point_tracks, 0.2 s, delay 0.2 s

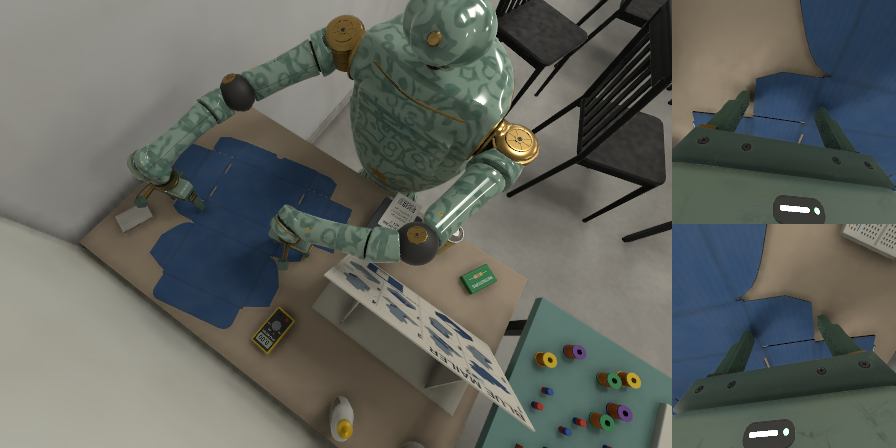R -462 -71 934, -2 37 93, -92 -36 13, 89. L -133 69 905, -12 33 94, -91 -42 3, 91. Base. Camera 897, 7 -35 -93
0: (166.6, 180.6, 0.823)
1: (201.2, 206.3, 0.927)
2: (171.0, 194.0, 0.941)
10: (290.0, 234.0, 0.792)
11: (274.1, 238.2, 0.906)
12: (307.5, 253.6, 0.903)
base: (0.000, 0.000, 0.000)

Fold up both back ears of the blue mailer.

0: (167.9, 182.0, 0.830)
1: (202.0, 207.4, 0.934)
2: (171.9, 195.1, 0.948)
10: (290.5, 234.6, 0.800)
11: (274.6, 238.7, 0.914)
12: (307.8, 254.0, 0.910)
